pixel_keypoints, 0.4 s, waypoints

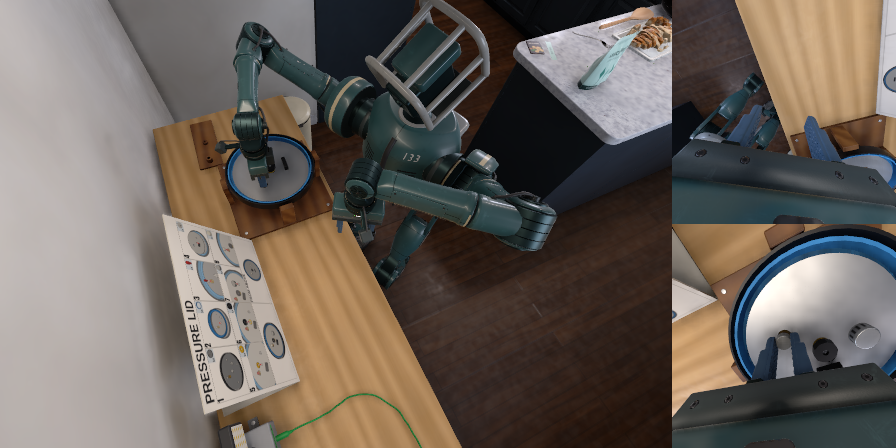R -215 -130 941, -4 48 88, -23 -86 46, 19. L 46 12 796, -3 47 88, -99 -12 3, 60. Base. Camera 901, 3 -47 -88

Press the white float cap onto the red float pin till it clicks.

R419398517427443519426432513 L521469500501504500533510500 B500500500
